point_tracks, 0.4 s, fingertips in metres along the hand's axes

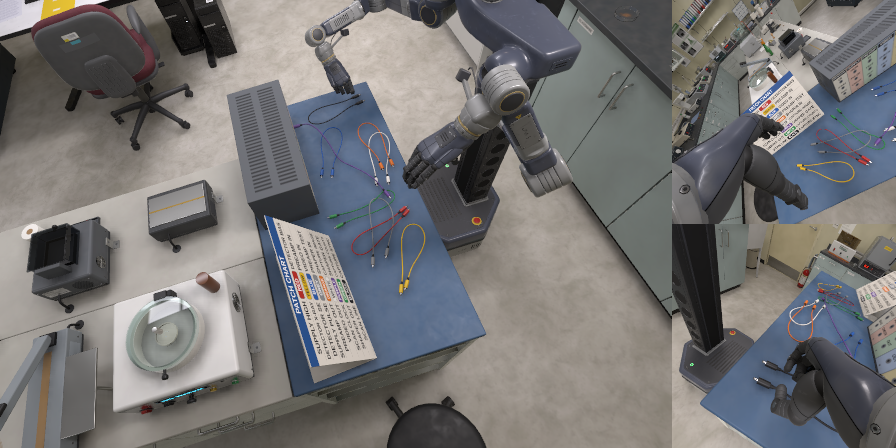R 55 -540 1496, 36 34 87, 39 79 -47, 11, tips 18 29 106, 18 66 108, 7 43 74, -10 40 66, -21 39 60. L 222 -130 868, 13 45 88, 96 -30 2, 96, tips 15 12 123, 21 -106 124, 4 -106 125, -13 -107 122, -28 -104 102. Base. Camera 1994, -12 -45 -88
0: (338.2, 67.8, 1.392)
1: (347.2, 86.3, 1.503)
2: (350.4, 91.0, 1.489)
3 thumb: (0.018, 0.029, 0.106)
4 index: (0.018, 0.066, 0.108)
5 middle: (0.007, 0.043, 0.074)
6 ring: (-0.010, 0.040, 0.066)
7 little: (-0.021, 0.039, 0.060)
10: (436.0, 133.0, 0.762)
11: (453.8, 160.0, 0.869)
12: (406.4, 174.6, 0.867)
13 thumb: (0.015, 0.012, 0.123)
14 index: (0.021, -0.106, 0.124)
15 middle: (0.004, -0.106, 0.125)
16 ring: (-0.013, -0.107, 0.122)
17 little: (-0.028, -0.104, 0.102)
base: (0.000, 0.000, 0.000)

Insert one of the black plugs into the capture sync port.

0: (338.8, 68.8, 1.396)
1: (347.7, 87.1, 1.508)
2: (350.9, 91.9, 1.493)
3 thumb: (0.018, 0.028, 0.106)
10: (436.1, 133.0, 0.762)
11: (453.9, 160.0, 0.869)
12: (406.5, 174.6, 0.867)
